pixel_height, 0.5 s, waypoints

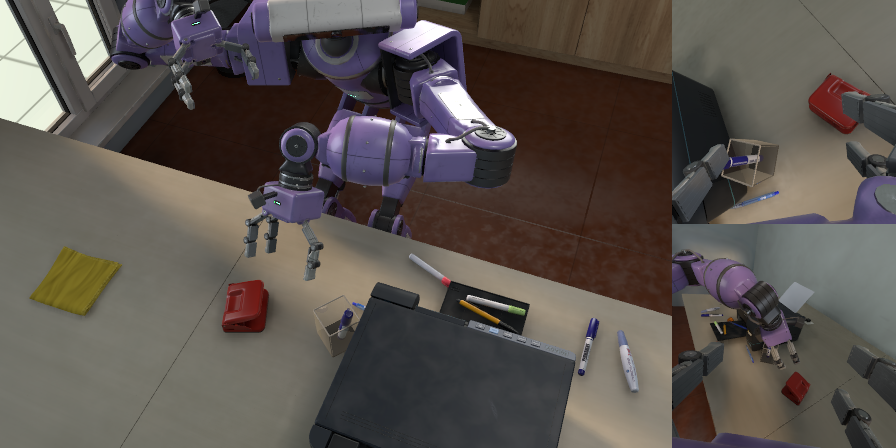R -278 831 1023, 44 27 -86, -88 -4 -47, 128. L -173 1046 734, -21 81 -55, -74 23 63, 128. Camera 1211, -5 78 62, 100 7 0

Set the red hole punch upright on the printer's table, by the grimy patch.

R223086380 L260271142523561492500
